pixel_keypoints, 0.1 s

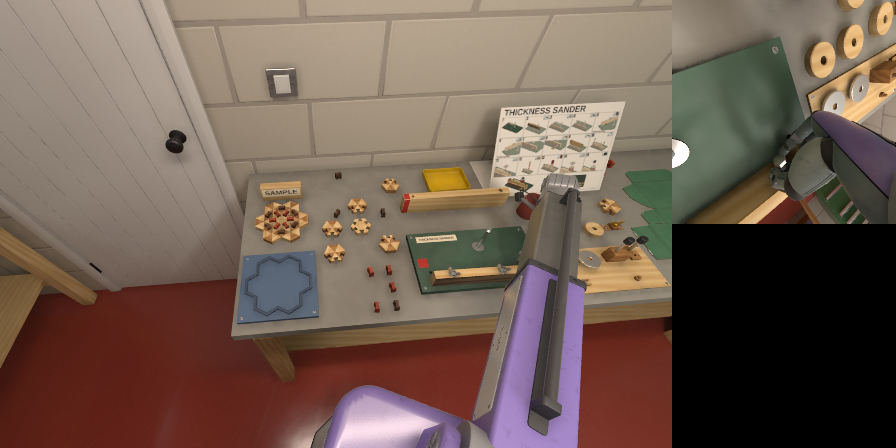R 547 109 902, -51 85 14, 74 35 57, 7, tips 15 28 122, 15 65 122, 6 36 87, -9 31 78, -18 32 70. Base. Camera 831, 0 -60 -80

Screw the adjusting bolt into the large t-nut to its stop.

R712503504685553503687555498t500504500i500500501m500500500r500499499l500500501 B500500500
